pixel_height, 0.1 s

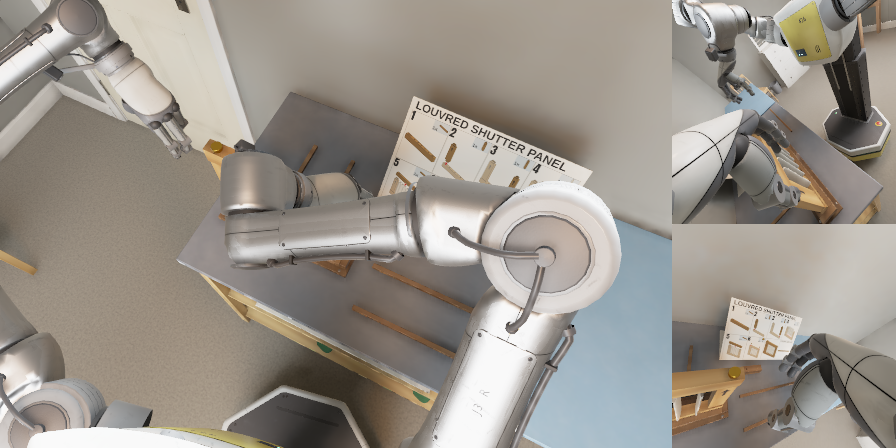R -18 693 335, 0 100 1, 93 0 36, 59, tips 12 14 134, 26 88 136, 7 88 135, -11 43 71. L -333 696 497, 0 100 1, -77 -1 64, 59, tips 12 -13 134, 26 -88 135, 7 -89 135, -11 -43 72. Base. Camera 1100, -2 91 42, 100 2 0

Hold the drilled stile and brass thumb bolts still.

R333216406499499500501t500500500i500499500m500499500r500500499 L162139404499496500501t500500500i500500500m500500500r500500500 B500500500
